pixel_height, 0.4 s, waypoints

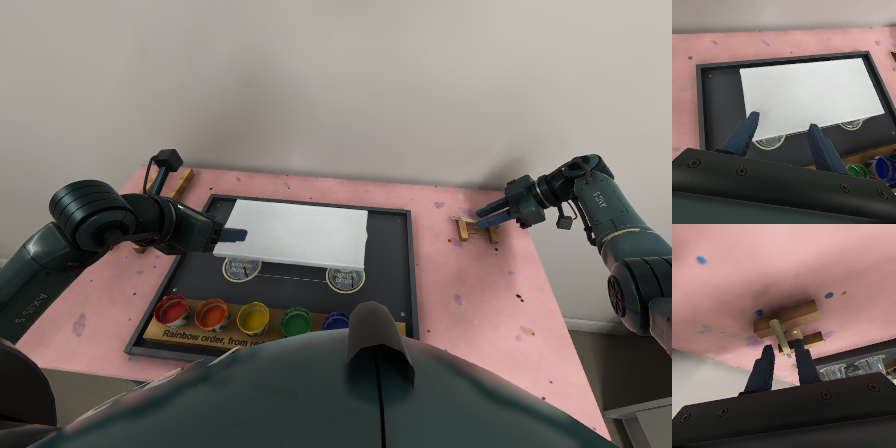R 352 527 461, -59 79 17, -29 -1 -96, 26. L -199 400 329, 31 77 55, 87 0 -49, 64. Base. Head 6 50. Camera 554, 0 77 64, 100 0 0

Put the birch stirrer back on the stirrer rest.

R491202093507488491500 L223226155 E500500
